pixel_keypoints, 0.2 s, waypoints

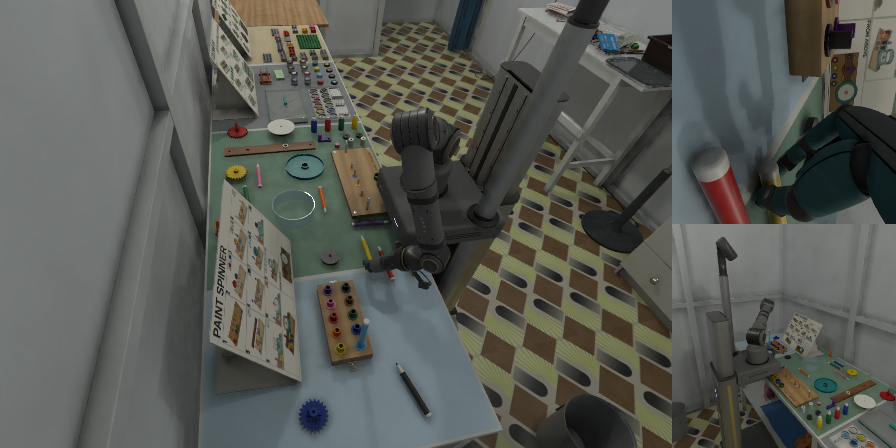R 106 117 1043, -19 4 98, -97 14 -19, 3, tips 12 28 105, 13 52 106, 5 36 63. Base. Camera 858, 5 -67 -74

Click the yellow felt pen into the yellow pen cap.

R548563502538557501533559502t501505498i502492498m500501500 B500500500
